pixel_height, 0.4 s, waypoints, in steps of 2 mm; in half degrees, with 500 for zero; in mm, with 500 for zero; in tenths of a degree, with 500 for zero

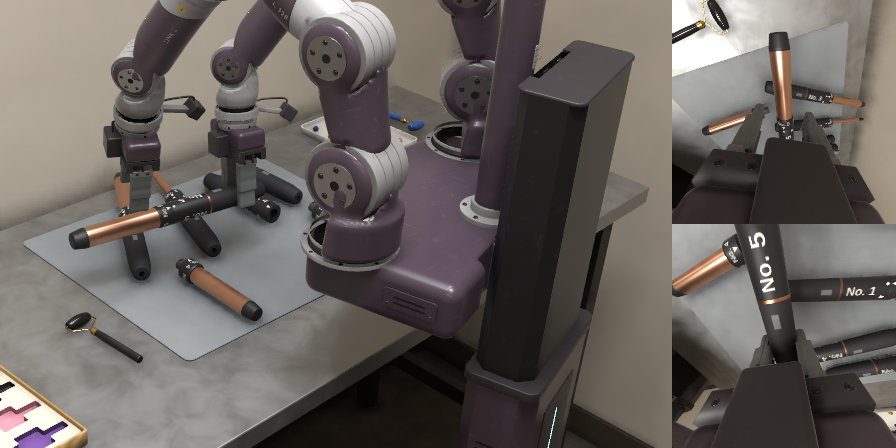R -94 863 1617, 7 99 -9, -57 11 82, 34. L -244 798 1492, -8 97 23, -34 -25 91, 56. Base. Camera 1814, 4 49 87, 100 -7 0

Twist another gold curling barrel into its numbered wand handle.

R237190474503440504466 L134188508 B500500500
